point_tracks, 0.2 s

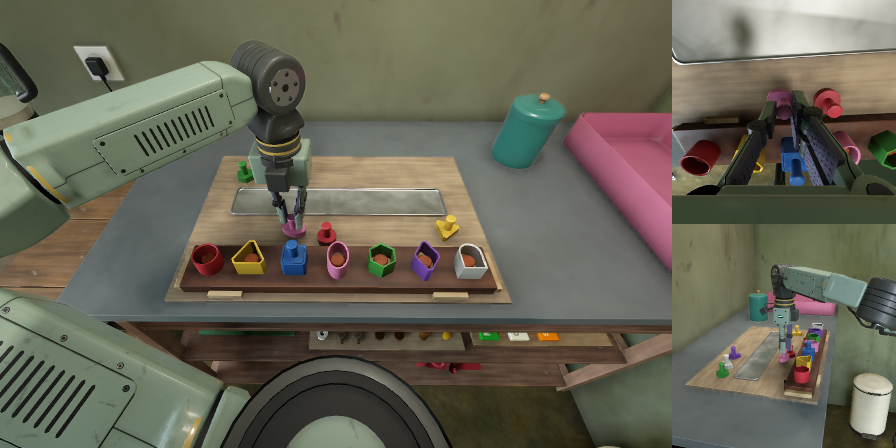R -82 -18 544, 0 65 76, 100 5 -4, 17. Base. Head 0 50. Camera 1296, 0 -65 -76
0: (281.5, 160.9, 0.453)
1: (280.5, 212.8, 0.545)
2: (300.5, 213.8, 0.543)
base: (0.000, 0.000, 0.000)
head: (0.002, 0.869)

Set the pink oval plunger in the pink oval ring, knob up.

0: (287.6, 147.7, 0.418)
1: (286.8, 204.1, 0.512)
2: (305.6, 208.2, 0.506)
